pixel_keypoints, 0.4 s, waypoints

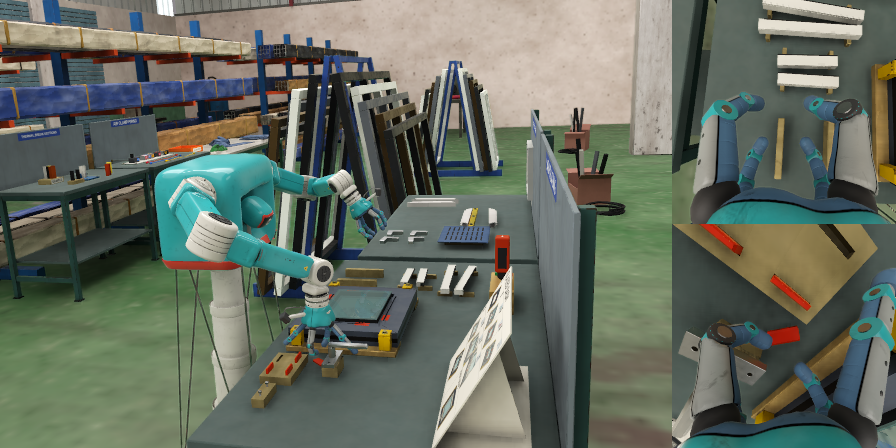R -40 324 1638, 5 97 22, 39 -22 89, 37, tips 0 -25 111, 96 0 109, 0 25 111, -96 0 109. L 145 22 2270, 61 79 5, 40 -25 -88, 60, tips 0 37 123, 37 0 123, 0 -36 123, -37 0 123. Base. Camera 712, -5 -97 -22

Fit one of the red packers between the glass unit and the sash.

R482639504479713502489698506t500500500i500500499m500500500r499500499 L519468500546502498534513502t500500500i500500500m500500500r500500500 B500500500
